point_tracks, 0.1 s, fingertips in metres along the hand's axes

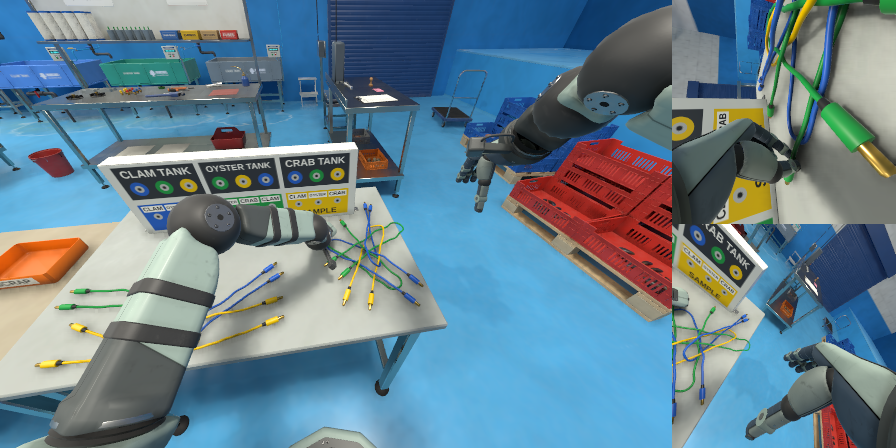R 258 -63 431, 0 75 66, 12 -66 74, 81, tips 13 -10 103, 18 89 104, 3 90 105, -11 90 102. L -52 57 769, -41 40 82, -60 56 -57, 0, tips 13 -32 105, 14 -48 106, 5 -37 61, -9 -34 54. Base. Head 7 41. Camera 1367, 0 -75 -66
0: (499.2, 125.6, 0.351)
1: (478.4, 206.1, 0.393)
2: (461.0, 177.1, 0.468)
3 thumb: (0.013, -0.010, 0.103)
4 index: (0.018, 0.089, 0.104)
5 middle: (0.003, 0.090, 0.105)
6 ring: (-0.011, 0.090, 0.102)
10: (334.2, 226.2, 0.671)
11: (318.1, 241.4, 0.763)
12: (321.8, 237.9, 0.775)
13 thumb: (0.013, -0.032, 0.105)
14 index: (0.014, -0.048, 0.106)
15 middle: (0.005, -0.037, 0.061)
16 ring: (-0.009, -0.034, 0.054)
base: (0.000, 0.000, 0.000)
head: (0.116, 0.723)

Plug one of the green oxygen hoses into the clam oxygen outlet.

0: (499.2, 125.7, 0.351)
1: (478.3, 206.1, 0.394)
2: (461.0, 177.1, 0.468)
10: (334.3, 226.2, 0.671)
11: (318.1, 241.5, 0.764)
12: (321.8, 237.9, 0.775)
13 thumb: (0.015, -0.054, 0.096)
14 index: (0.017, -0.027, 0.096)
15 middle: (0.005, -0.036, 0.058)
16 ring: (-0.009, -0.034, 0.053)
